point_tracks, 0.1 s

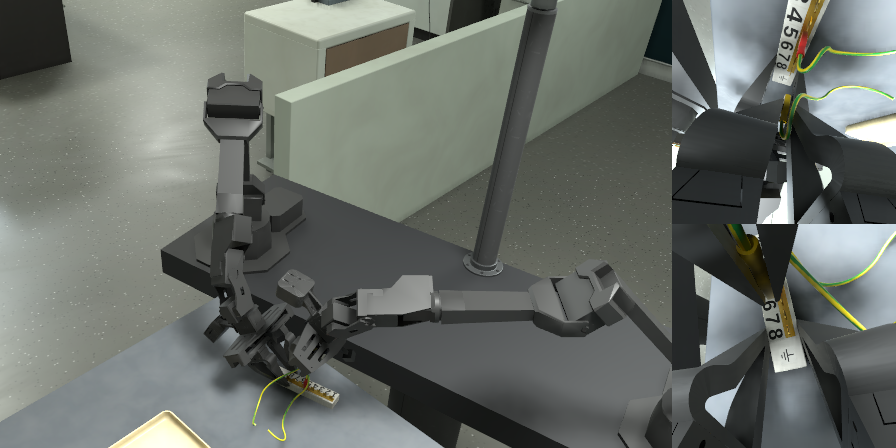R -84 262 1177, 47 85 23, -49 47 -73, 24. L -69 220 1133, -55 48 68, -47 49 -73, 4. Camera 1746, 6 -83 -56
0: (251.3, 318.1, 1.149)
1: (292.9, 367.1, 1.193)
2: (279.1, 383.3, 1.160)
10: (333.5, 328.5, 1.051)
11: (289.8, 360.2, 1.124)
12: (297.2, 351.0, 1.141)

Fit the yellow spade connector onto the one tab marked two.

0: (251.3, 318.2, 1.149)
1: (291.5, 368.9, 1.189)
2: (280.7, 381.5, 1.164)
10: (346.1, 328.5, 1.040)
11: (301.8, 359.9, 1.115)
12: (308.0, 352.3, 1.129)
